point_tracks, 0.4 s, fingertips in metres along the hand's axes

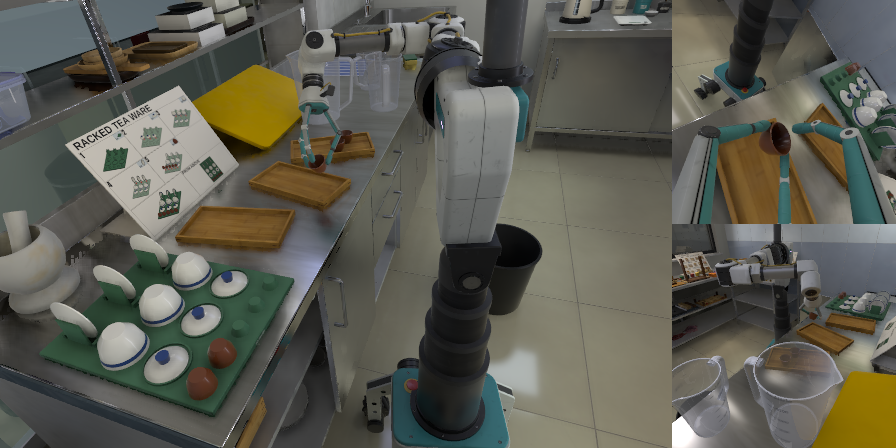R -55 -172 1109, 4 99 -12, -99 3 -13, 42, tips 0 -30 200, 18 10 197, -27 17 199. Base. Camera 1475, -9 -80 -59
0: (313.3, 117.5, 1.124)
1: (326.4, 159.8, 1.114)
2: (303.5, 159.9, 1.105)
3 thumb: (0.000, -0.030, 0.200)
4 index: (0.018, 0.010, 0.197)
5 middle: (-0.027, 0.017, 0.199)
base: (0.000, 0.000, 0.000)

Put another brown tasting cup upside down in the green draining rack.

0: (280.0, 139.8, 1.004)
1: (301.8, 184.8, 1.019)
2: (284.0, 189.3, 1.004)
3 thumb: (0.000, -0.022, 0.198)
5 middle: (-0.020, 0.007, 0.197)
